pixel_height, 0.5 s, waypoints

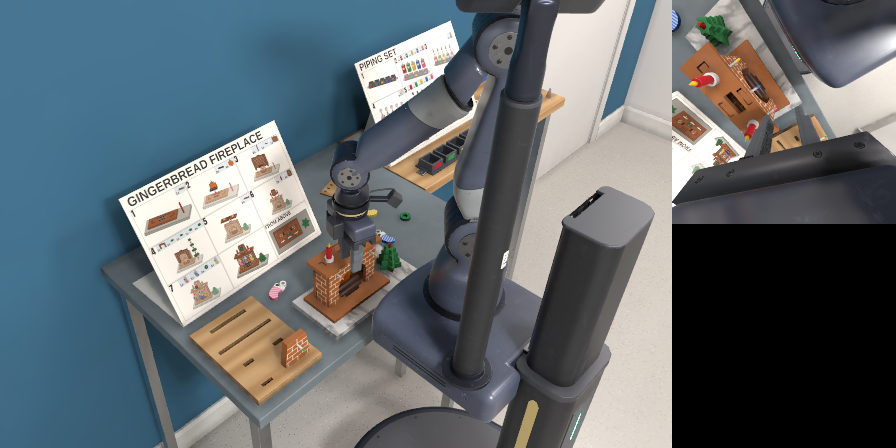R 30 880 964, 1 100 0, 47 0 -88, 34. Base. Camera 1060, 0 63 77, 100 0 0

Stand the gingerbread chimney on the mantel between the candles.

R299326097500467501500 B500500500
